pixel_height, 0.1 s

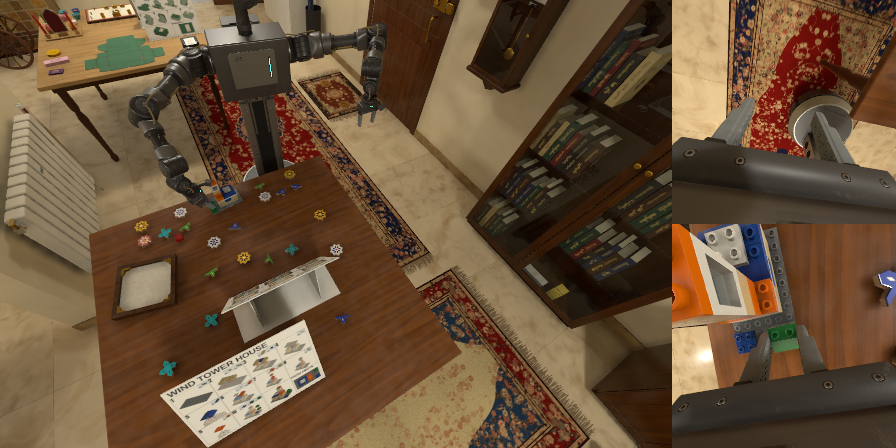R -551 1097 824, 28 94 20, 59 0 -81, 30. L 205 945 1290, 0 100 0, -87 0 -49, 70. Base. Camera 1156, 4 83 55, 100 -5 0

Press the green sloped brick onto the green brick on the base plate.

R210204053500500500470 L365121212 B500500500
